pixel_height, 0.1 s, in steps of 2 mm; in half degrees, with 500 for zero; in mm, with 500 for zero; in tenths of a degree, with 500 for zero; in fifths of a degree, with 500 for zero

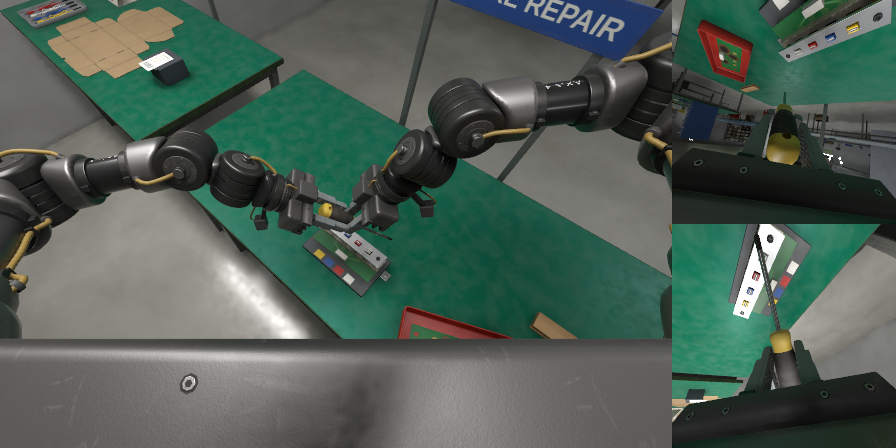R 29 506 300, -50 87 0, 0 0 -100, 29. L 7 492 301, 83 56 -1, 1 0 100, 38. Base. Head 0 60. Camera 1522, 0 87 50, 100 0 0

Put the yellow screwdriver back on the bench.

R349219508500500500471 L339216515500500500517 B500500500
